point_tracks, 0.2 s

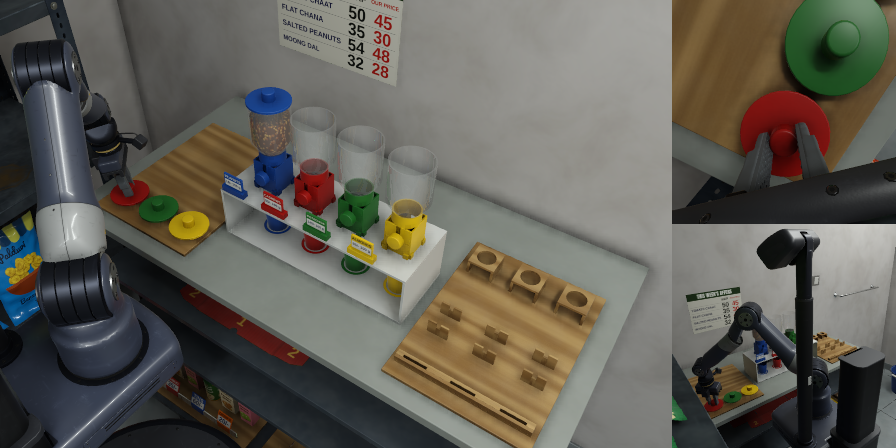R -506 -90 1561, 14 70 70, 17 68 -71, 26. Base. Camera 1053, 1 -72 -69
0: (108.3, 147.5, 1.477)
1: (128.0, 180.1, 1.577)
2: (126.8, 192.1, 1.545)
base: (0.000, 0.000, 0.000)

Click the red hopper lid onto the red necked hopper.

0: (107.3, 144.6, 1.471)
1: (127.0, 179.1, 1.567)
2: (126.0, 187.8, 1.543)
